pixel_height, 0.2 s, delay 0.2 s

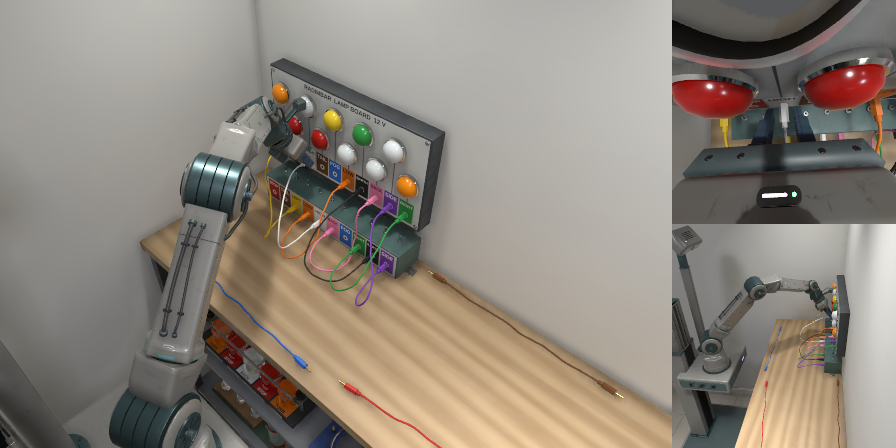R -74 794 1101, 39 82 42, 73 0 -68, 27. Base. Camera 960, 1 68 74, 100 -1 0

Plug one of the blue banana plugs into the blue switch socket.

R290159185499495502500 B500500500
